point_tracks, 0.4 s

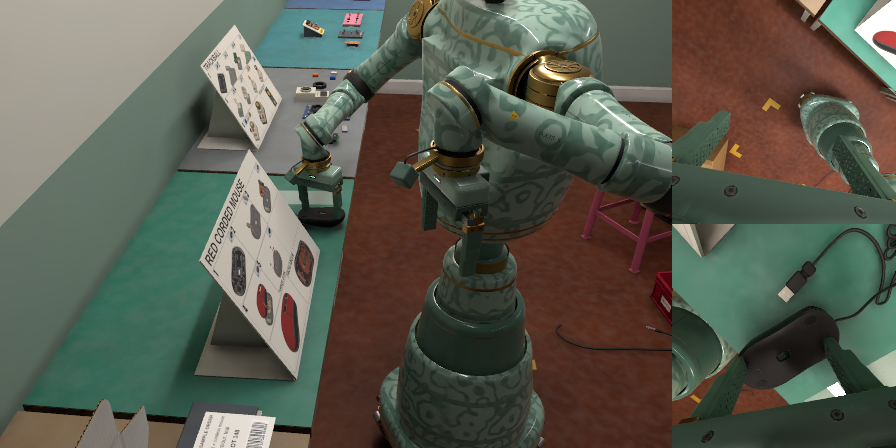R -36 -37 1662, 7 82 57, -87 -22 44, 82. L 157 27 940, 0 84 53, -31 -51 80, 110. Base. Camera 903, -1 -85 -53
0: (316.1, 166.1, 1.594)
1: (338.4, 212.5, 1.640)
2: (302.9, 203.7, 1.684)
10: (454.0, 166.4, 0.876)
11: (426.9, 219.1, 0.993)
12: (468.0, 268.3, 0.888)
base: (0.000, 0.000, 0.000)

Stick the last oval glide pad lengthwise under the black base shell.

0: (315.9, 162.4, 1.589)
1: (338.3, 209.1, 1.634)
2: (302.7, 200.2, 1.679)
10: (453.5, 166.0, 0.876)
11: (426.4, 218.8, 0.993)
12: (467.5, 267.9, 0.888)
